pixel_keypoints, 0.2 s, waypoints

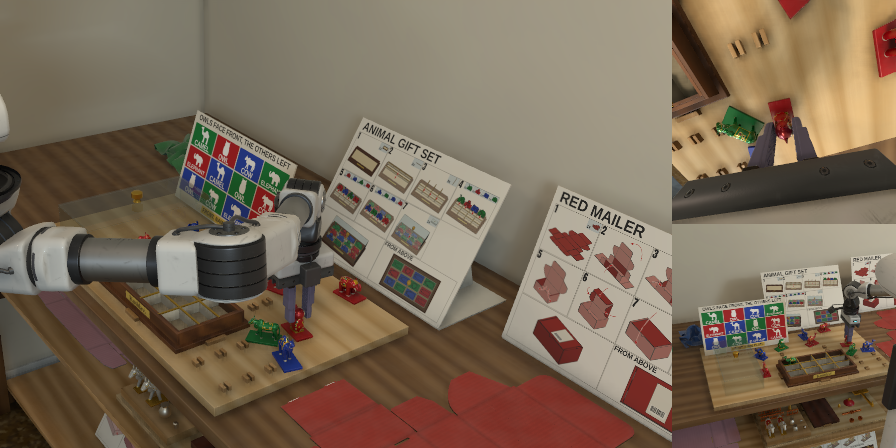R -68 158 1597, -6 89 44, 85 -19 50, 23. Base. Camera 913, 5 -89 -44

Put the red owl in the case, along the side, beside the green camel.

R464533497457623500467620493 B500500500
